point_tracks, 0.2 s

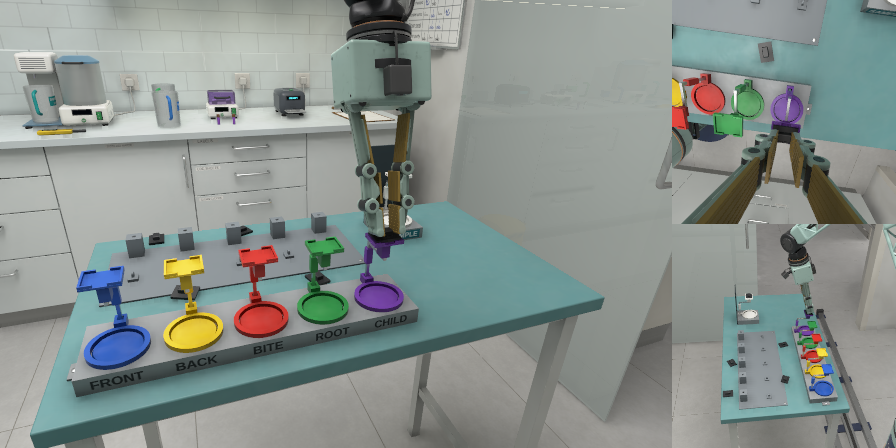R 75 -9 621, 6 98 17, 94 -11 32, 21. Base. Camera 411, 2 -91 -41
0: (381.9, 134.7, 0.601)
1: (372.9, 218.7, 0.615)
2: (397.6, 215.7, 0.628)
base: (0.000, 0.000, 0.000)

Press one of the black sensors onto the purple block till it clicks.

0: (381.9, 138.2, 0.603)
1: (375.2, 221.5, 0.618)
2: (395.1, 219.1, 0.628)
base: (0.000, 0.000, 0.001)
